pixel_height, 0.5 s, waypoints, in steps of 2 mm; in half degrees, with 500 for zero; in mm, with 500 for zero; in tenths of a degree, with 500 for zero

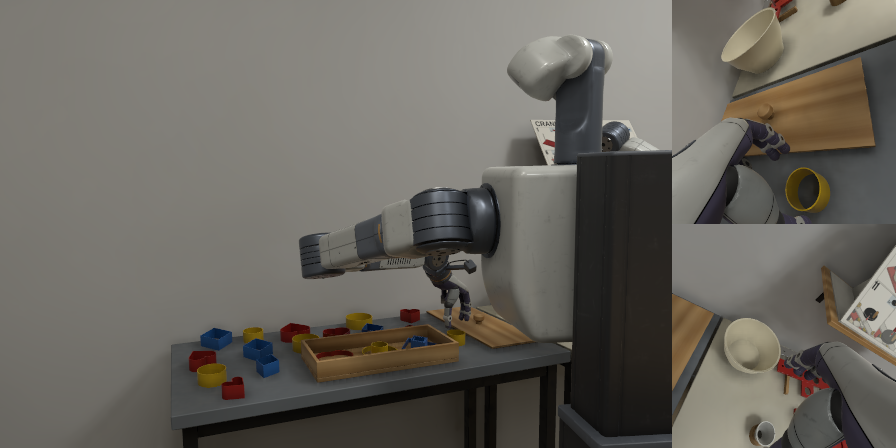R 654 140 1361, 0 100 0, -6 0 100, 96, tips 15 -12 123, 21 106 124, 4 106 125, -13 107 122, -28 104 102. L 316 415 1336, 0 100 0, -67 0 -74, 69, tips 15 -5 124, 24 -89 126, 7 -89 126, -10 -40 66, -21 -39 60. Base. Camera 1281, 0 11 99, 100 3 0

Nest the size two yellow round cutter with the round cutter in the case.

R578213571 L455327421500500500487t500492500i500506500m500507500r500500500l500500500 B500500500
